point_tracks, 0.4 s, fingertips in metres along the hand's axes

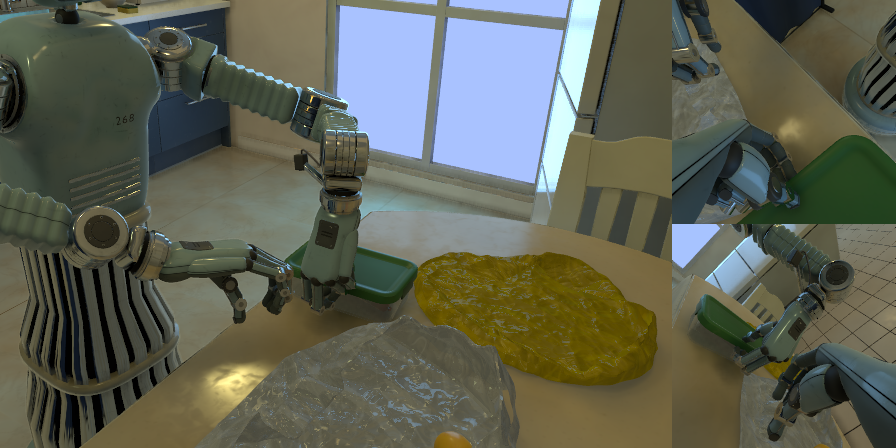R -118 119 901, 24 89 38, 88 -37 31, 30, tips 16 66 127, 25 112 127, 7 112 127, -11 113 123, -28 116 106. L -4 100 1064, 32 36 88, 38 -90 23, 14, tips 17 -73 127, 25 -104 127, 7 -104 127, -10 -64 58, -22 -62 51. Camera 1420, 3 -89 -45
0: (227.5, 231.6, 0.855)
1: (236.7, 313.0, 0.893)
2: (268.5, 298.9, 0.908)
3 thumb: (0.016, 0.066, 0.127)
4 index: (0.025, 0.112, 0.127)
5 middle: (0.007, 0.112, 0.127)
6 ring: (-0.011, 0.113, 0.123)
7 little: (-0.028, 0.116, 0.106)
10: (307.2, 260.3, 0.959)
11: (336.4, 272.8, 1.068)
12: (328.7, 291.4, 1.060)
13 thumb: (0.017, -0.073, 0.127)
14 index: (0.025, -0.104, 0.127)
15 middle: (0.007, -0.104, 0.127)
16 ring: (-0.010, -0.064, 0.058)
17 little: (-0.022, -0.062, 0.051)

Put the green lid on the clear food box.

0: (227.4, 231.6, 0.855)
1: (236.5, 313.1, 0.893)
2: (268.5, 298.9, 0.908)
3 thumb: (0.016, 0.065, 0.127)
10: (307.8, 259.0, 0.960)
11: (336.8, 272.1, 1.069)
12: (328.6, 291.6, 1.061)
13 thumb: (0.017, -0.071, 0.127)
14 index: (0.025, -0.106, 0.127)
15 middle: (0.007, -0.106, 0.127)
16 ring: (-0.010, -0.065, 0.058)
17 little: (-0.021, -0.062, 0.051)
